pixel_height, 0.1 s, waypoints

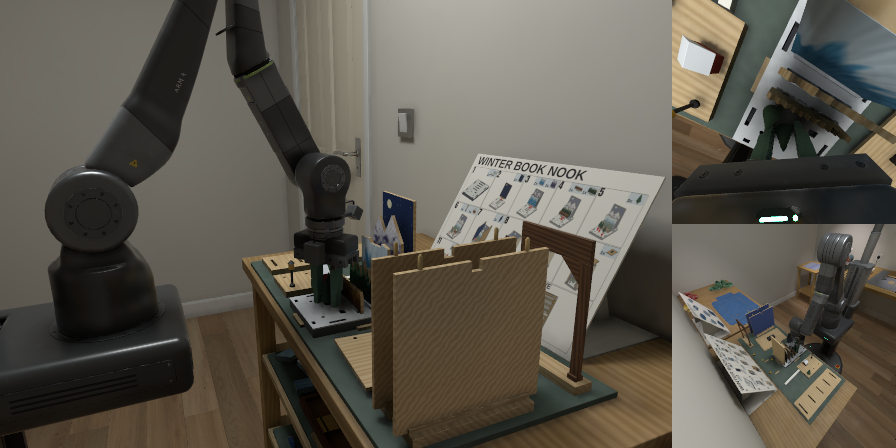R -26 338 791, -1 100 0, 83 0 -55, 27. Base. Camera 377, -1 24 97, 100 3 0

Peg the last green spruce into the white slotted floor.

R326296042500500500500 B500499500
